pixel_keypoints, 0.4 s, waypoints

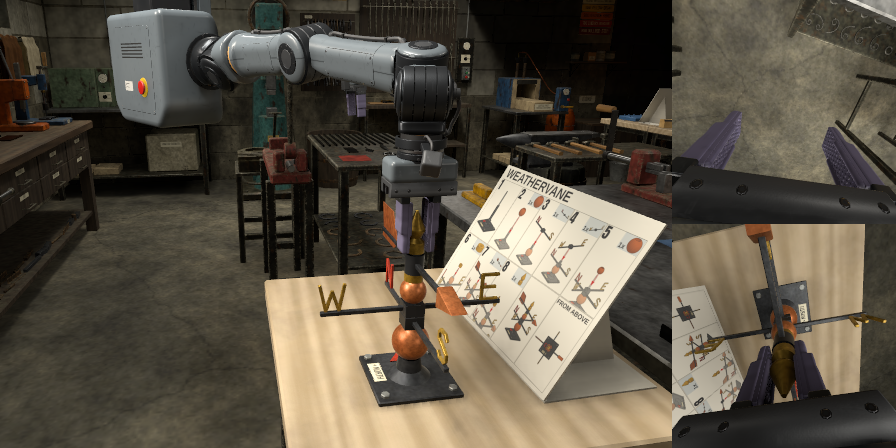R 115 26 766, -1 95 30, -98 5 -18, 26. L 71 -386 1840, 6 96 27, 28 24 -93, 94. Base. Camera 480, 1 -95 -30

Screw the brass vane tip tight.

R582402499584527487572523513 L518279500 B500500500
